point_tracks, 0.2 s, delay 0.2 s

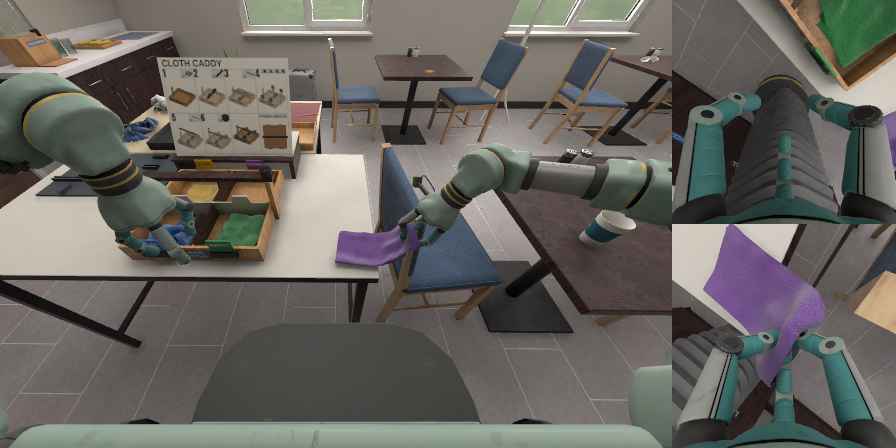R 189 35 597, -41 60 69, 91 30 28, 0, tips 0 -11 144, 5 3 141, -6 4 142. L -308 42 436, 0 67 74, 27 -72 64, 61, tips 0 38 146, 33 -19 146, -33 -19 146. Base. Head 0 48. Camera 537, 0 -67 -75
0: (440.3, 207.0, 0.514)
1: (403.8, 235.3, 0.594)
2: (410.1, 237.5, 0.600)
3: (0.000, -0.011, 0.144)
4: (0.005, 0.003, 0.141)
5: (-0.006, 0.004, 0.142)
10: (133.1, 197.7, 0.346)
11: (188.7, 229.3, 0.462)
12: (158.2, 262.1, 0.410)
13: (0.000, 0.038, 0.146)
14: (0.033, -0.019, 0.146)
15: (-0.033, -0.019, 0.146)
base: (0.000, 0.000, 0.000)
head: (0.000, 0.837)

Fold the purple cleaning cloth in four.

0: (436.5, 205.0, 0.510)
1: (401.2, 234.2, 0.591)
2: (408.4, 236.5, 0.597)
3: (0.000, 0.004, 0.135)
4: (-0.010, -0.006, 0.131)
5: (0.010, -0.006, 0.130)
10: (133.0, 197.7, 0.346)
11: (188.7, 229.2, 0.462)
12: (158.1, 262.2, 0.410)
13: (0.000, 0.039, 0.147)
15: (-0.033, -0.018, 0.146)
